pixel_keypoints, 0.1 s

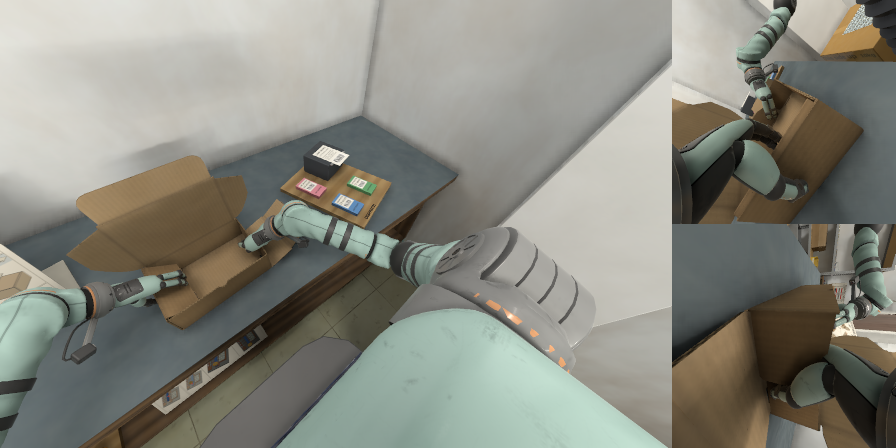R -251 54 662, -51 5 86, -73 49 -47, 0, tips 12 35 104, 18 44 105, 2 44 105. L -400 164 532, -9 39 92, -74 59 -32, 53, tips 13 -12 105, 18 -78 105, 4 -78 105. Base. Camera 591, 6 -62 -79

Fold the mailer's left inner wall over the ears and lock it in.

R425528507418524506413529506t510536476i498478487m502487493 L301592512317617504345590508t500497500i500501500m500500500 B500500500
